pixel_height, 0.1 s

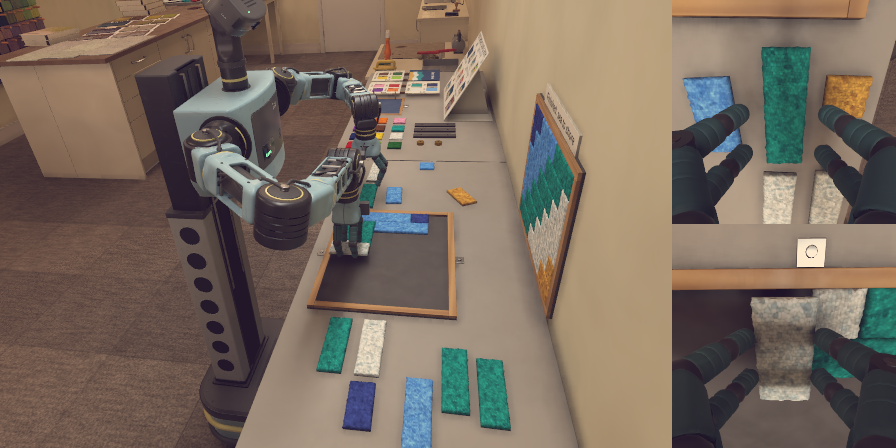R -14 665 953, 0 100 0, 19 0 98, 43, tips 19 -29 131, 19 30 131, -19 30 131, -19 -29 131. L 48 646 1267, 0 100 0, -98 0 19, 51, tips 19 33 131, 19 -34 131, -19 -34 131, -19 34 131. Base. Camera 711, -4 53 85, 100 7 0

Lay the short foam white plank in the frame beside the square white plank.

R348245044502500500485t500505499i500493499m500493499r500507499 L366179060500500500501t500500500i500500500m500500500r500500500 B500500500
